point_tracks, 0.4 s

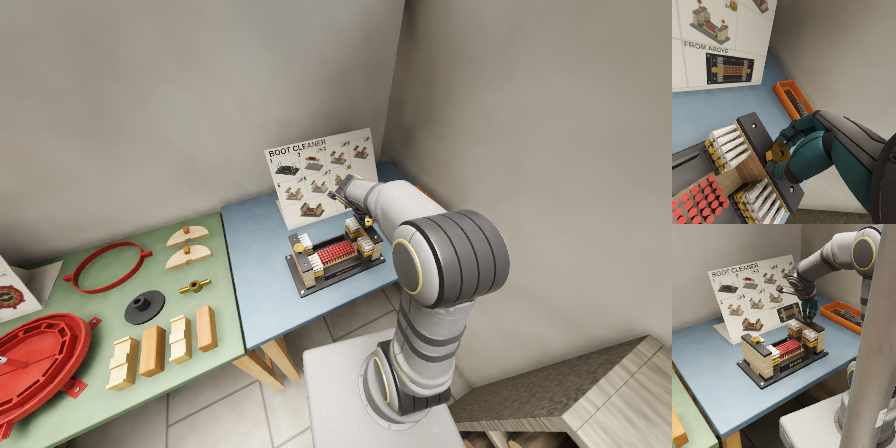R 100 -5 710, -3 68 73, 73 -48 49, 23, tips 13 22 104, 20 57 105, 5 58 105. Base. Camera 659, 0 -68 -74
0: (372.4, 191.8, 0.623)
1: (362.0, 224.8, 0.700)
2: (371.0, 218.3, 0.721)
3: (0.013, 0.022, 0.104)
4: (0.020, 0.057, 0.105)
5: (0.005, 0.058, 0.105)
base: (0.000, 0.000, 0.000)

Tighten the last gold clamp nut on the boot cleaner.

0: (371.9, 192.1, 0.622)
1: (362.5, 220.5, 0.713)
2: (371.4, 222.5, 0.708)
3: (0.014, 0.039, 0.099)
4: (0.019, 0.048, 0.103)
5: (0.005, 0.048, 0.101)
